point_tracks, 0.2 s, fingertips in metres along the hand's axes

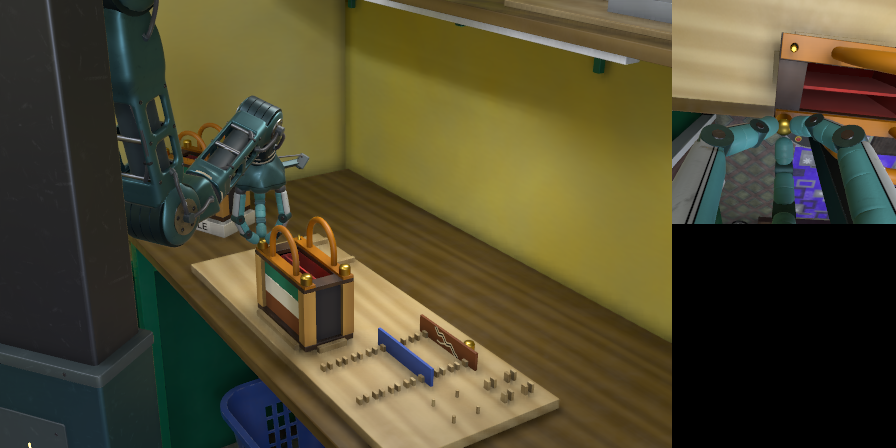R -134 18 1589, 0 92 39, 12 38 -92, 14, tips 0 -15 153, 13 8 153, -13 7 152. Base. Camera 813, -1 -92 -39
0: (258.4, 169.7, 1.543)
1: (260.4, 229.2, 1.605)
2: (261.1, 236.5, 1.574)
3 thumb: (0.000, -0.015, 0.153)
4 index: (0.013, 0.008, 0.153)
5 middle: (-0.013, 0.007, 0.152)
base: (0.000, 0.000, 0.000)

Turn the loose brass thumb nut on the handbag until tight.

0: (258.6, 168.1, 1.542)
1: (256.7, 228.6, 1.600)
2: (265.8, 234.2, 1.576)
3 thumb: (0.000, -0.015, 0.152)
4 index: (0.012, 0.007, 0.153)
5 middle: (-0.012, 0.008, 0.152)
